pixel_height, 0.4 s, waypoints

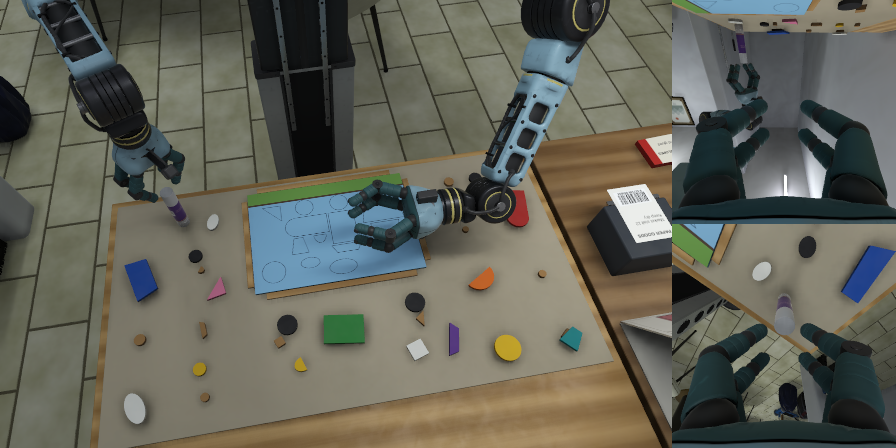R -334 679 490, -8 100 6, -65 0 -76, 33, tips 19 -25 131, 19 25 131, -19 25 131, -19 -25 131. L 25 663 395, -99 0 -17, 17 0 -99, 33, tips 19 25 131, 19 -25 131, -19 -25 131, -19 25 131. Base. Camera 805, -2 86 50, 100 2 0

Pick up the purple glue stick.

R160187103500500500491t500505500i500495500m500495500r500505500 L358218143500500500499t500500500i500500500m500500500r500500500 B500500500
